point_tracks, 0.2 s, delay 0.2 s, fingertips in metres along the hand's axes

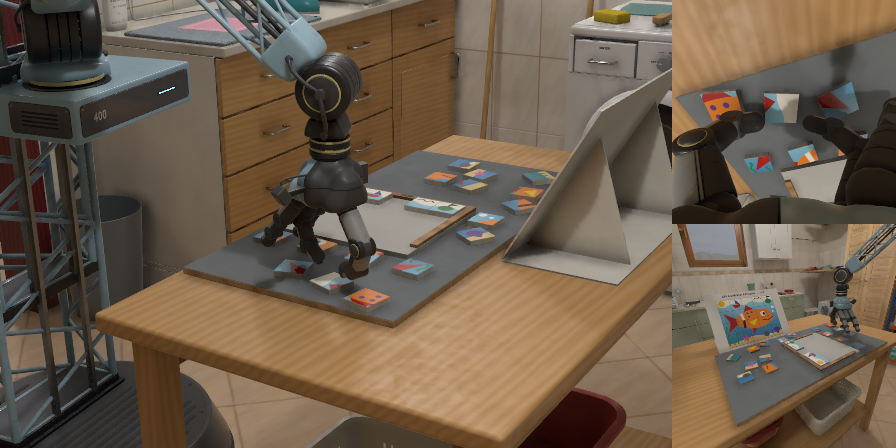R -6 64 1629, 1 93 38, -61 -29 74, 47, tips 0 -36 158, 30 125 157, 0 34 160, -30 124 157. Camera 667, -3 -94 -35
0: (329.8, 190.5, 1.584)
1: (344.8, 273.1, 1.605)
2: (317.7, 258.9, 1.654)
3 thumb: (0.000, -0.036, 0.158)
4 index: (0.030, 0.125, 0.157)
5 middle: (0.000, 0.034, 0.160)
6 ring: (-0.030, 0.124, 0.157)

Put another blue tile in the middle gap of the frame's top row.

0: (329.3, 197.0, 1.584)
1: (344.7, 279.8, 1.603)
2: (317.0, 265.8, 1.652)
3 thumb: (0.000, -0.037, 0.158)
